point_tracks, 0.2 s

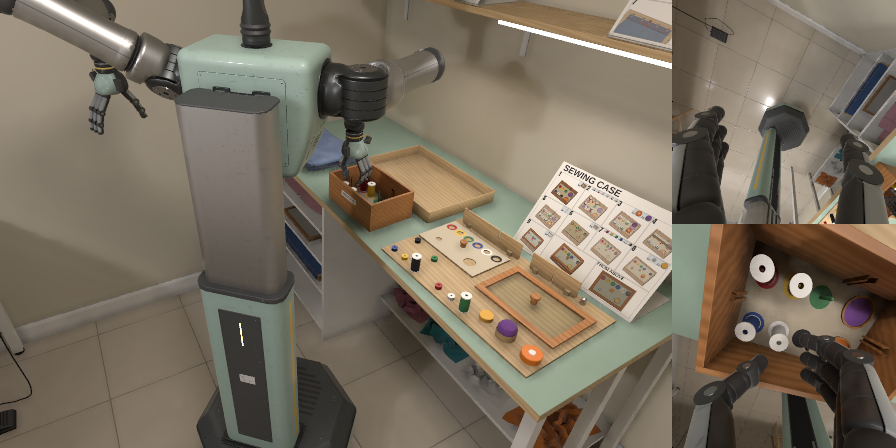R 64 -165 1670, 2 84 54, 83 29 -47, 36, tips 0 -28 145, 23 26 147, 0 26 147, -23 26 147. L -649 -312 1412, -2 82 57, 65 -42 63, 126, tips 0 76 145, 23 -74 147, 0 -74 147, -23 -74 147. Base. Camera 917, 2 -83 -56
0: (353.3, 145.1, 1.605)
1: (346.5, 174.7, 1.683)
2: (359.9, 178.5, 1.656)
3: (0.000, -0.028, 0.145)
4: (0.023, 0.026, 0.147)
5: (0.000, 0.026, 0.147)
6: (-0.023, 0.026, 0.147)
10: (109.0, 79.3, 1.344)
11: (141.4, 112.5, 1.458)
12: (95.6, 126.2, 1.366)
13: (0.000, 0.076, 0.145)
14: (0.023, -0.074, 0.147)
15: (0.000, -0.074, 0.147)
16: (-0.023, -0.074, 0.147)
base: (0.000, 0.000, 0.000)

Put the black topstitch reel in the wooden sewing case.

0: (358.1, 142.3, 1.569)
1: (350.1, 172.1, 1.649)
2: (363.5, 176.7, 1.621)
10: (109.0, 79.2, 1.344)
11: (141.4, 112.5, 1.458)
12: (95.6, 126.1, 1.365)
